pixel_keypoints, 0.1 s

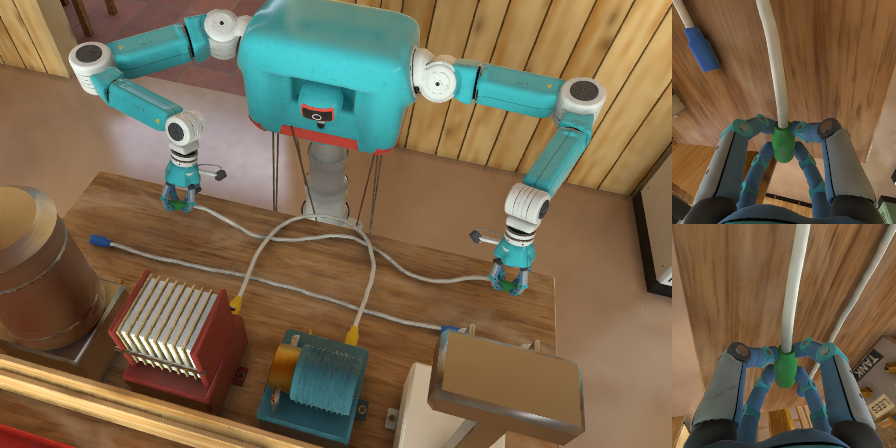R -384 -49 1211, -24 78 58, -67 30 -68, 24, tips 0 -14 120, 18 0 122, 0 23 122, -19 0 122. L 386 137 1108, 0 84 55, -34 -52 79, 24, tips 0 15 121, 17 0 121, 0 -22 123, -21 0 122. Base. Camera 1011, 5 -62 -78

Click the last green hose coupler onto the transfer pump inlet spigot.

R341396485345457482335463489t500532471i454500447m500451448r546500448 L659511498645571492651583502t500465468i456500450m500547447r547500447
